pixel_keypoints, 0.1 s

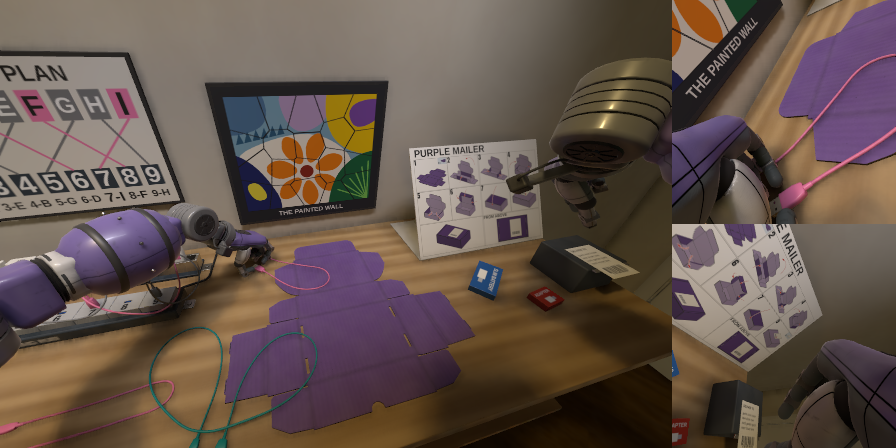R 387 -19 379, 60 71 36, 27 -61 75, 14, tips 15 27 125, 15 67 126, 6 44 74, -10 40 66. L -206 118 634, 0 84 54, -55 45 -70, 12, tips 17 -28 106, 17 -66 108, 7 -43 74, -10 -40 66. Base. Head 0 33. Camera 441, 0 -84 -54

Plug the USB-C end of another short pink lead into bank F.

R722387500749491495736471505t500501500i501500500m500500500r500500500 L414513508419572511426565502t500497499i500503499m500500500r500500499 B500500500
